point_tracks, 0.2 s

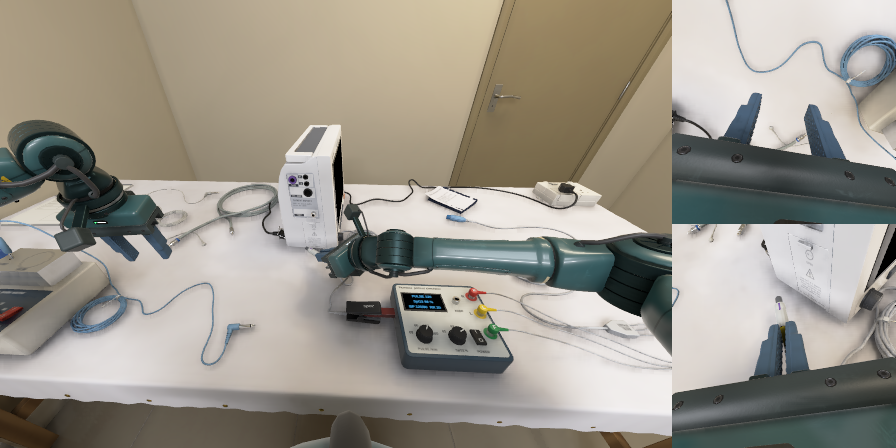R -31 75 553, -63 14 76, 66 -42 62, 6. L -355 54 438, -3 69 72, -99 6 -9, 50. Base. Camera 424, 0 -82 -57
0: (357.5, 252.4, 0.462)
1: (318.3, 257.2, 0.545)
2: (325.8, 251.7, 0.562)
10: (102.8, 203.8, 0.351)
11: (127.3, 252.8, 0.434)
12: (166.6, 250.2, 0.441)
base: (0.000, 0.000, 0.000)

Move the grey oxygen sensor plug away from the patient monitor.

0: (380.0, 251.4, 0.452)
1: (338.8, 254.6, 0.541)
2: (344.6, 250.6, 0.553)
10: (102.9, 203.8, 0.351)
11: (127.3, 252.8, 0.434)
12: (166.7, 250.2, 0.441)
